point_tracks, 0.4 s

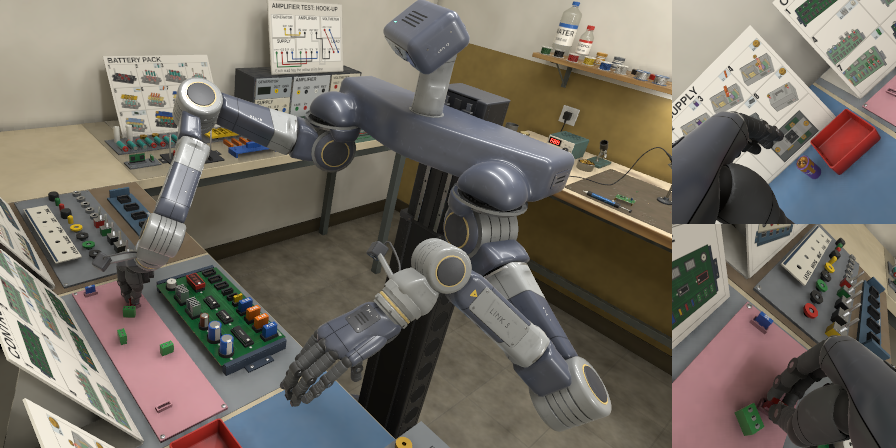R -428 157 1071, -12 87 47, -68 -42 60, 0, tips 16 42 123, 24 55 125, 6 55 124, -10 40 62, -21 40 56. L -17 226 732, -31 87 38, 82 4 57, 96, tips 15 12 123, 21 -106 124, 4 -106 125, -13 -107 122, -28 -104 102. Base. Camera 741, 14 -87 -48
0: (129.3, 249.0, 1.014)
1: (135.2, 299.4, 1.065)
2: (131.0, 294.6, 1.077)
3: (0.016, 0.042, 0.123)
4: (0.024, 0.055, 0.125)
5: (0.006, 0.055, 0.124)
6: (-0.010, 0.040, 0.062)
7: (-0.021, 0.040, 0.056)
10: (349.4, 311.9, 0.687)
11: (355.0, 373.6, 0.765)
12: (288.1, 384.1, 0.700)
13: (0.015, 0.012, 0.123)
14: (0.021, -0.106, 0.124)
15: (0.004, -0.106, 0.125)
16: (-0.013, -0.107, 0.122)
17: (-0.028, -0.104, 0.102)
base: (0.000, 0.000, 0.000)

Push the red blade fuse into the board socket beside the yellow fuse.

0: (129.4, 246.5, 1.011)
1: (135.3, 297.2, 1.061)
2: (131.2, 292.4, 1.073)
3: (0.023, 0.087, 0.091)
4: (0.018, 0.029, 0.111)
5: (0.004, 0.031, 0.109)
6: (-0.010, 0.041, 0.058)
7: (-0.021, 0.040, 0.053)
10: (349.3, 311.9, 0.687)
11: (355.0, 373.7, 0.765)
12: (288.1, 384.2, 0.699)
